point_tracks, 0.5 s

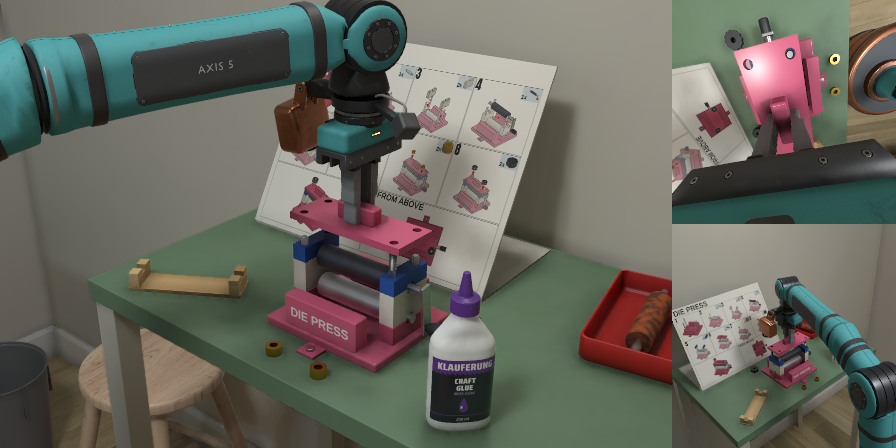R 30 -17 1050, 0 91 41, -65 31 -69, 18. Camera 578, -1 -91 -41
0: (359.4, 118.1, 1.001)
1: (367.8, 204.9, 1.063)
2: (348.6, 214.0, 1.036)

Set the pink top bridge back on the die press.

0: (359.5, 128.7, 1.006)
1: (365.7, 215.4, 1.065)
2: (351.0, 222.6, 1.045)
